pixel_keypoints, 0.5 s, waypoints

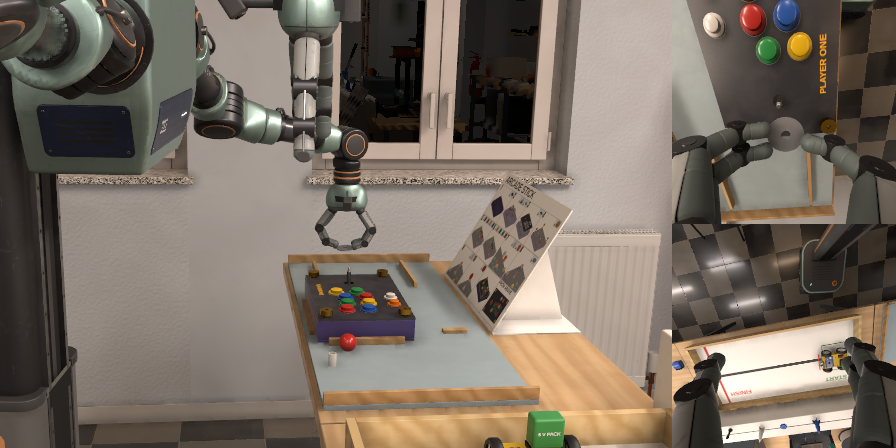R -26 -85 838, -2 97 23, 2 -23 97, 126, tips 0 -75 146, 12 74 147, -12 74 147. L 22 53 1993, -1 97 23, -100 -2 4, 27, tips 0 25 130, 12 -21 130, -12 -18 130. Base. Camera 649, 2 -97 -23

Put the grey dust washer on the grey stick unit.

R486167501480382501486350501 L514457500504536500520537500t500496498i500505498m500502499 B503500500
